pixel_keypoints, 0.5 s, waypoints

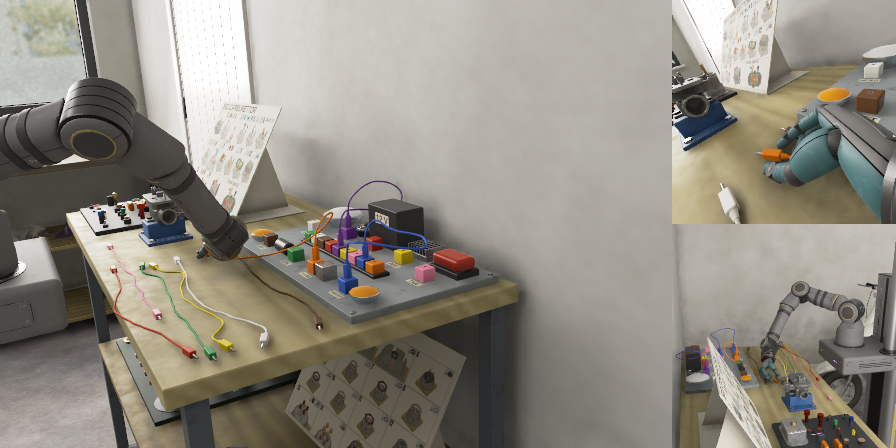R -260 57 1253, -67 39 63, 58 -25 78, 12, tips 13 22 104, 13 57 106, 6 36 62. Base. Camera 378, -6 -96 -26

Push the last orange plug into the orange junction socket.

R406507499368543502377538497t499505500i500491499m500500499 B500500500
